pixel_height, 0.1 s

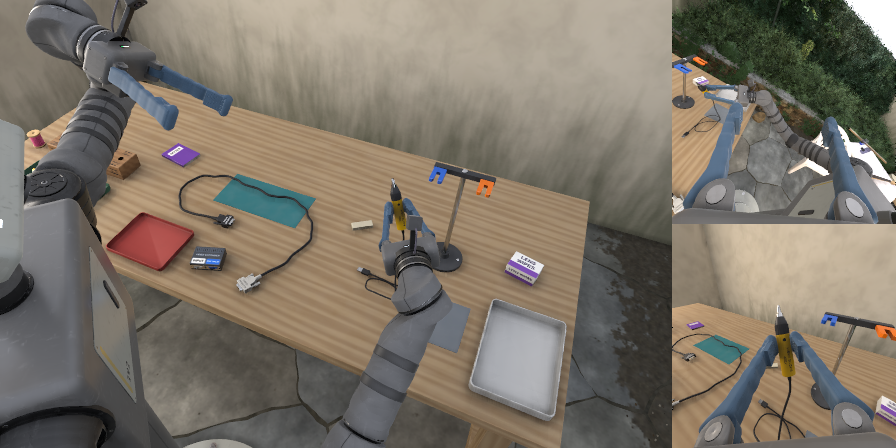R 127 673 685, -5 12 99, 97 -21 7, 20. L -201 373 586, 84 30 -45, -31 -41 -86, 124. Camera 961, 0 72 69, 100 0 0

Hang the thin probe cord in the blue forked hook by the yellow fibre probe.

R413194319524508507481
